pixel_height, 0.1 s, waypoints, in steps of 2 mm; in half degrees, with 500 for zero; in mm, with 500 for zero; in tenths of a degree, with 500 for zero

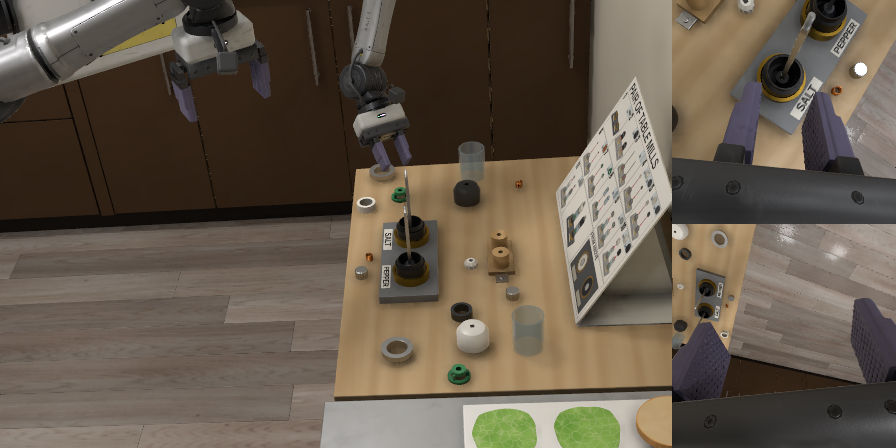R -222 664 1273, 0 100 0, -89 0 -45, 94. L -8 1123 1816, 29 66 -70, -93 0 -38, 34. Base. Camera 2127, -6 57 82, 99 11 0

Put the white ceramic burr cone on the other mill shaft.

R223095731 L420162497499500500500 B500500500
